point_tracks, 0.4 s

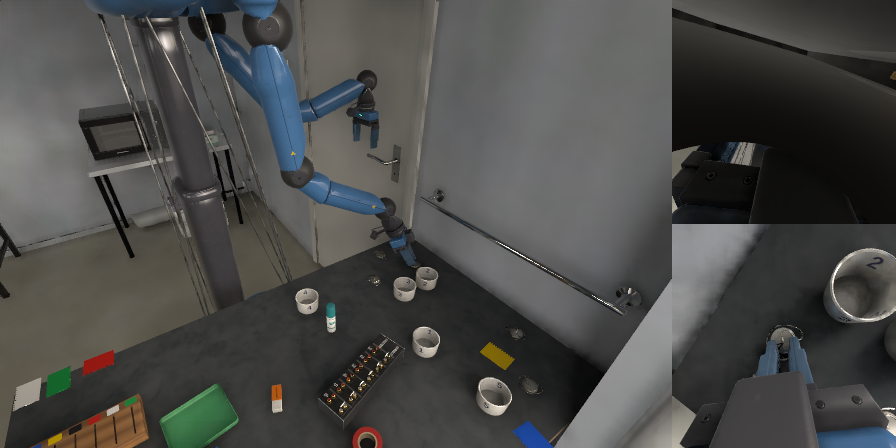R 266 126 1195, 47 79 39, -24 54 -81, 16. L 115 -327 1336, 2 84 55, 58 43 -69, 94. Base. Camera 1534, -2 -84 -55
0: (396.3, 232.2, 1.149)
1: (410.3, 255.5, 1.210)
2: (409.7, 261.8, 1.181)
10: (365.0, 109.5, 1.270)
11: (373.7, 144.4, 1.297)
12: (355.1, 136.7, 1.375)
base: (0.000, 0.000, 0.000)

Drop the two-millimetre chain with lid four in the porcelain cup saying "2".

0: (396.0, 233.6, 1.152)
1: (409.9, 256.8, 1.213)
2: (409.3, 263.1, 1.184)
10: (364.9, 109.5, 1.270)
11: (373.6, 144.3, 1.297)
12: (355.1, 136.7, 1.375)
